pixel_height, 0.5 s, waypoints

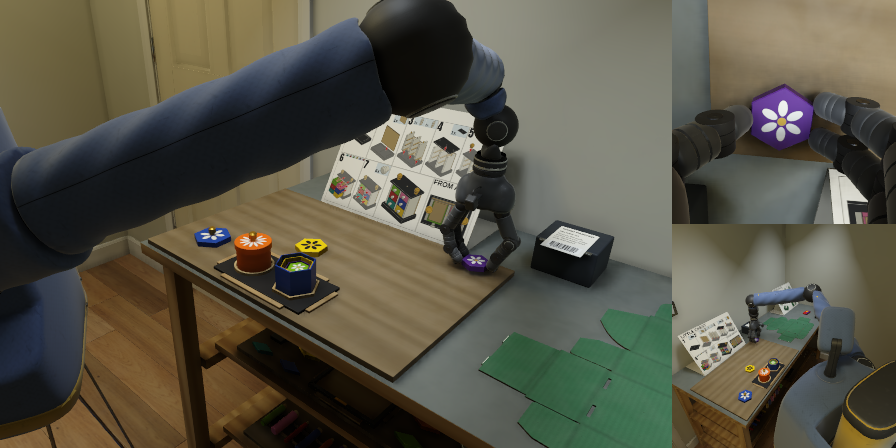R 287 502 930, 0 100 1, -79 -1 61, 45, tips 0 -36 177, 15 32 178, -15 31 178. Base. Camera 545, 1 42 91, 100 -2 0

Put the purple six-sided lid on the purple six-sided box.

R436246071500487500485t500503500i500497499m500498500 B500500500
